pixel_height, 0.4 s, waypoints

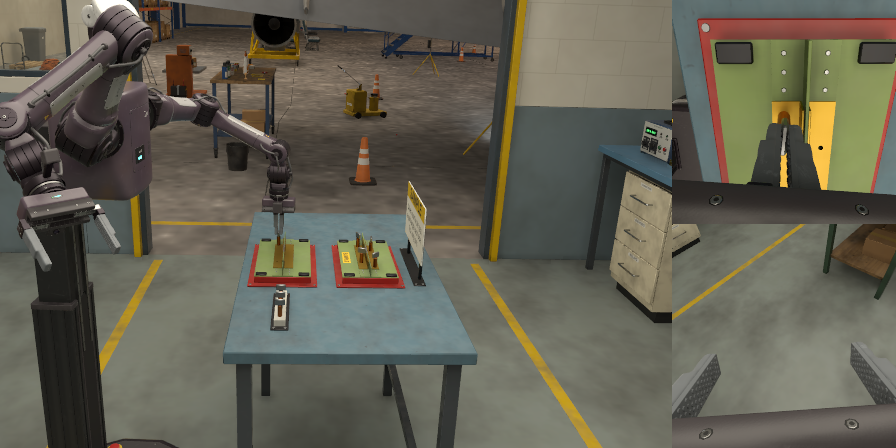R -411 408 1033, 58 60 -55, -68 -1 -73, 110. L -176 762 2205, 0 100 0, 100 0 -4, 5. Base. Camera 853, 1 31 95, 100 -3 0

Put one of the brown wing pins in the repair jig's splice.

R080252445 L278231088500602500495 B500500500
